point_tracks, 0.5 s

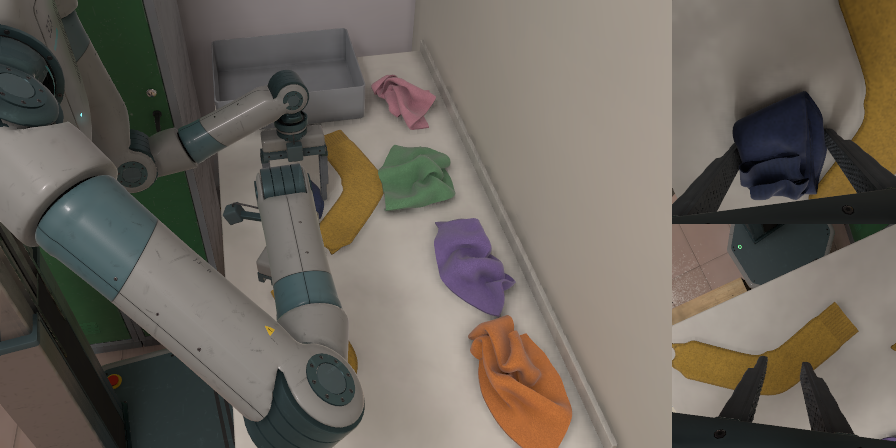R -69 130 1097, 2 68 73, 38 -68 63, 44. L -85 -62 1444, 4 77 63, 99 -13 10, 106. Base. Camera 1029, -1 -68 -73
0: (289.3, 253.7, 1.009)
1: (286.2, 313.9, 1.077)
2: (302.0, 285.4, 1.117)
10: (292.7, 150.1, 1.368)
11: (324.7, 191.8, 1.450)
12: (268.8, 199.0, 1.437)
base: (0.000, 0.000, 0.000)

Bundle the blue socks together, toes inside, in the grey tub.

0: (289.2, 253.7, 1.009)
1: (286.1, 313.9, 1.077)
2: (302.0, 285.5, 1.117)
10: (292.8, 150.3, 1.368)
11: (323.1, 192.3, 1.450)
12: (270.6, 198.9, 1.438)
